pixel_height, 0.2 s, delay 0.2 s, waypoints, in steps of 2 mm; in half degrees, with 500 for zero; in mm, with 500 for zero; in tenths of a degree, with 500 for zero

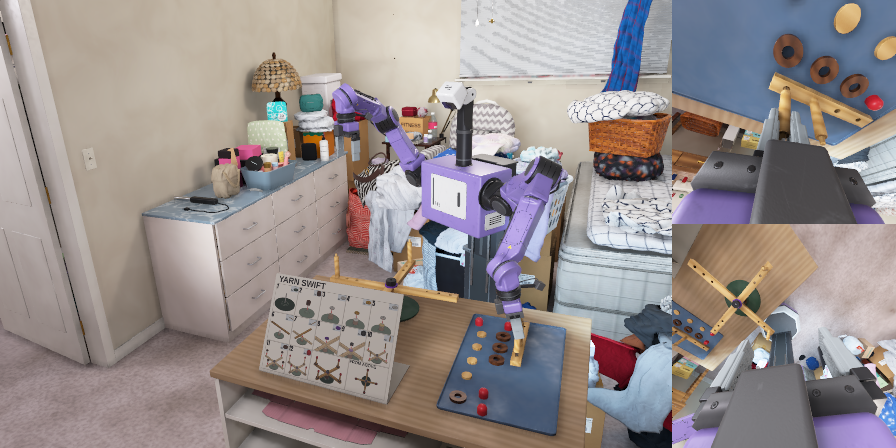R 19 432 1901, 0 100 0, -52 0 86, 94. L 486 867 1350, 24 97 -4, 17 0 98, 17. Base. Camera 1770, -2 34 94, 100 6 0

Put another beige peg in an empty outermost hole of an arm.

R347154669500500500500 L498315481500520500490 B500500500
